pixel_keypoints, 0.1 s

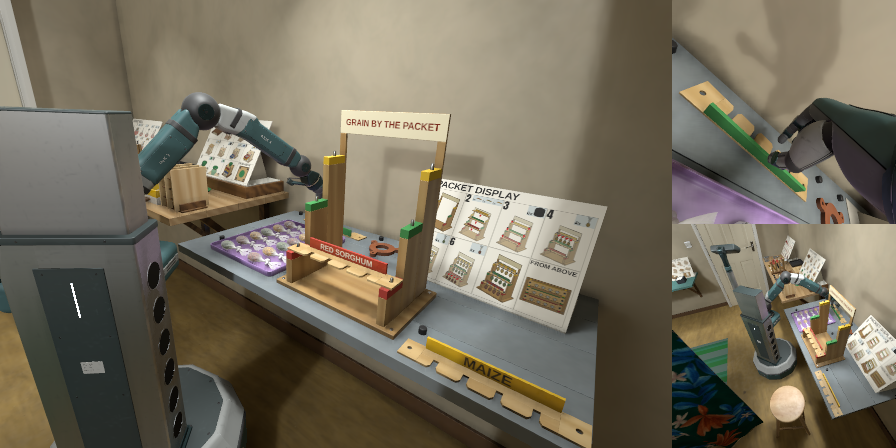R -29 -42 1274, 13 94 31, 70 -30 65, 9, tips 15 30 125, 15 64 126, 6 44 74. Base. Camera 446, 4 -94 -33

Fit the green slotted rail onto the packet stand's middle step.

R488448507490493510493491504t500504500i500497500m500499499 B500500500
